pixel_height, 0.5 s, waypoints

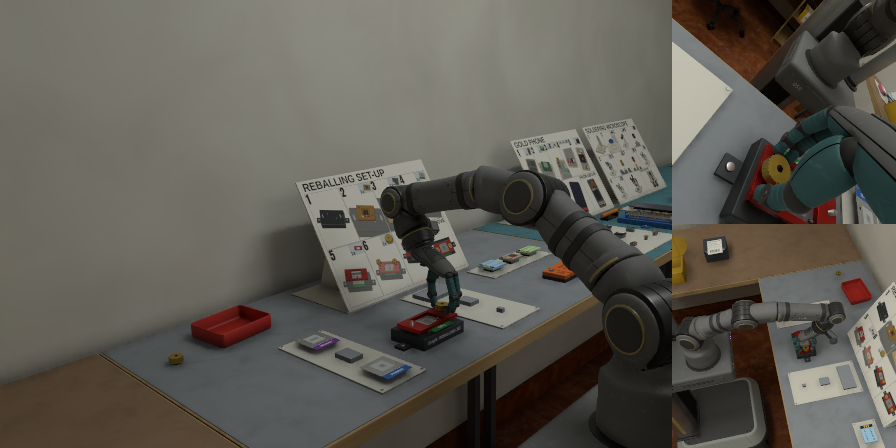R 184 436 1161, 0 100 0, 54 0 -84, 32, tips 13 17 105, 18 62 105, 3 61 105. Base. Camera 487, -1 23 97, 100 5 0

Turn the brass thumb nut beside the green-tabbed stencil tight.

R441303050500500500486t500507500i500493500m500492500 B500500500
